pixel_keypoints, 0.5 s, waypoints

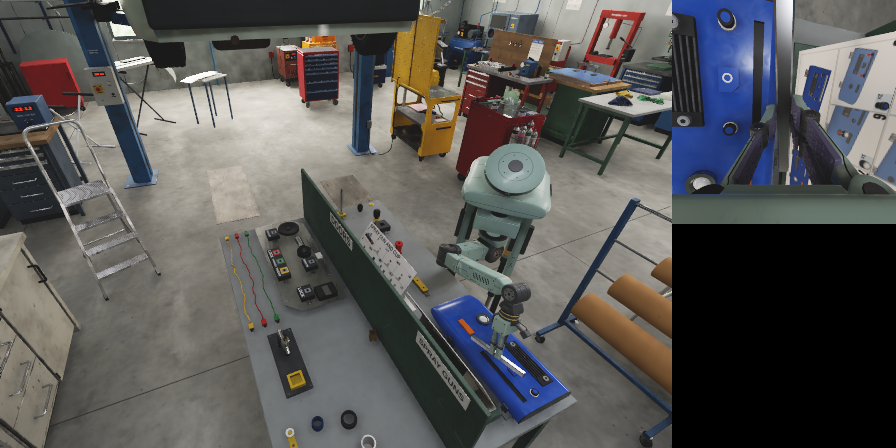R 594 466 1257, -9 94 34, -86 9 -50, 17. Base. Camera 1317, 0 -81 -59

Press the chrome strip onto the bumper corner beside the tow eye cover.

R677687502670712521664716529 B500500500
